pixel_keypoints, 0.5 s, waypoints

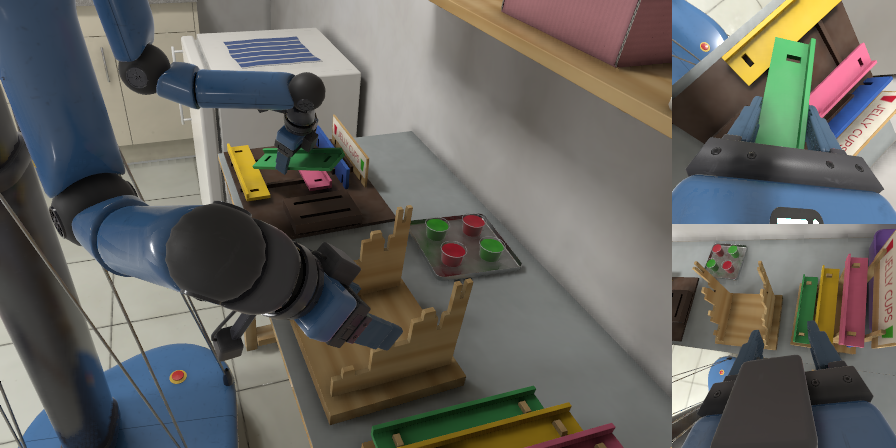R 33 98 574, 56 34 76, 56 52 -65, 64. L -107 -154 1236, -22 49 84, 53 -67 52, 59. Base. Camera 738, 5 -80 -60

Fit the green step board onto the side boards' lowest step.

R462591500 L463361417457415412459445402 B500500500
